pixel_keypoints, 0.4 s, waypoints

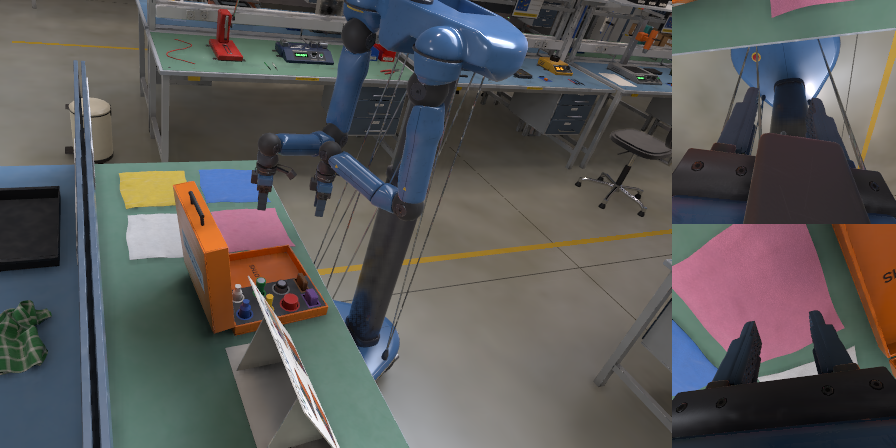R -256 -76 1845, -19 81 56, 9 58 -81, 50. L -61 -55 1879, -19 81 56, -8 -58 81, 51. Base. Camera 1978, 18 -81 -56

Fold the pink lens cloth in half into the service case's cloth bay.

R429421499426458500425474500 L488432499481467500482484500 B539410590
